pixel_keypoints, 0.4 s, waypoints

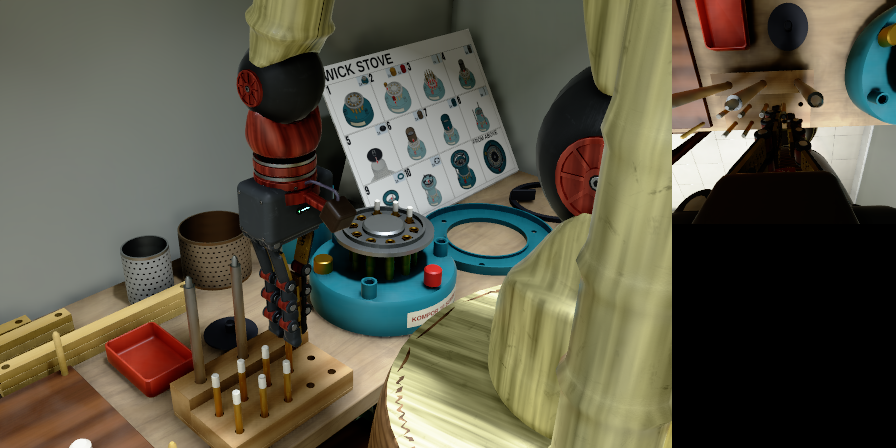R -50 110 784, 0 89 46, 71 -33 62, 7. Camera 564, -1 -89 -46

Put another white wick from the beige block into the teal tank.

R452381446449542452462533448
